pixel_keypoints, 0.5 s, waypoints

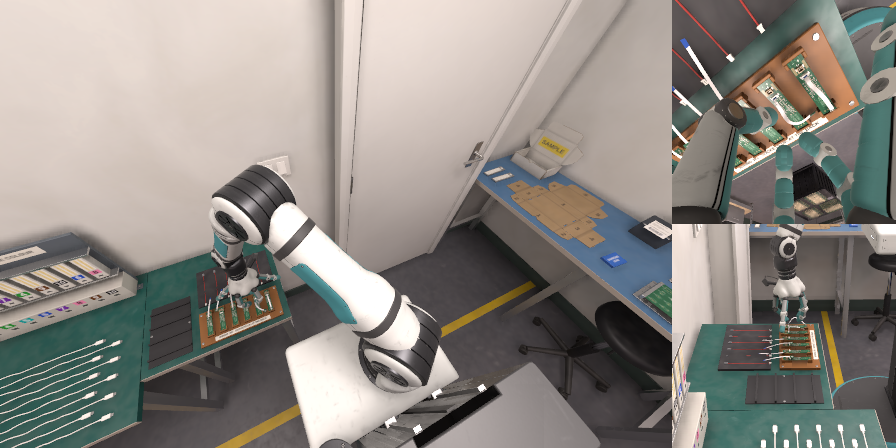R -312 271 875, 5 72 69, 39 62 -68, 31, tips 0 -24 146, 109 -36 132, 14 19 146, -14 19 146, -113 -36 129. Base. Camera 1731, 0 -63 -77

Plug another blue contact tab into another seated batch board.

R391579521403583536403598556t500506500i503499497m497496500r503496500l500500499 B500500500
